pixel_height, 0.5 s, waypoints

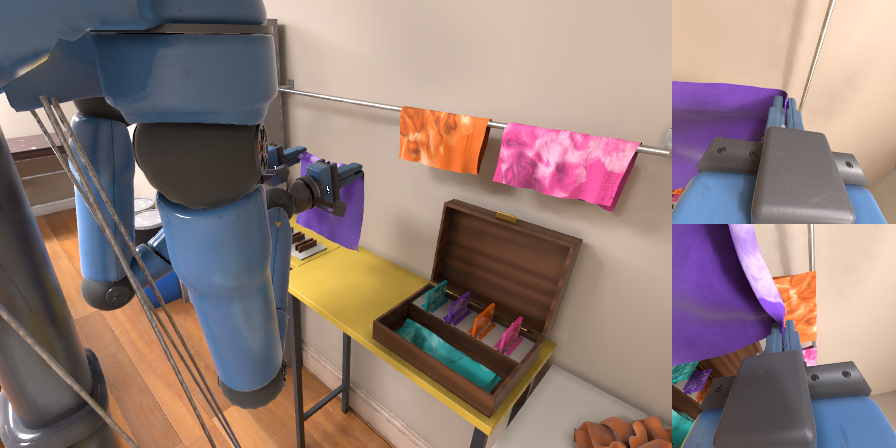R 45 281 854, 73 -11 68, -9 -99 -8, 6. L -92 281 999, 67 -12 73, -8 -99 -9, 6. Base. Camera 693, 0 44 90, 100 -1 0

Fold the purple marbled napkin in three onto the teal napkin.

R381184392478500524501 L322164392476507522494 B500500500
